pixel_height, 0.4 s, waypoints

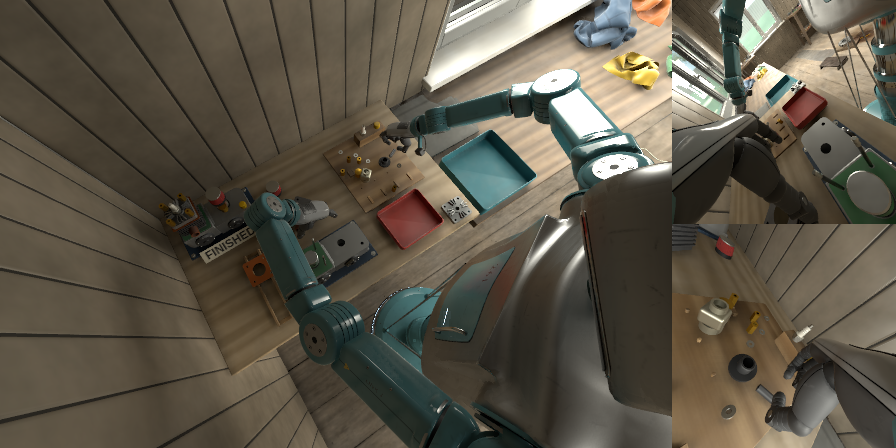R 176 948 638, 0 100 0, -83 0 55, 13, tips 17 28 106, 18 67 107, 6 44 75. L -73 811 299, 0 100 0, -85 0 -53, 68, tips 15 10 124, 15 -103 124, 6 -44 74. Base. Camera 993, -3 94 35, 100 3 0

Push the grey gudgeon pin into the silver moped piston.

R391152008501500500500t500500500i500500500m500500500 L317224181500500500501t500500500i500500500m500500500 B500500500
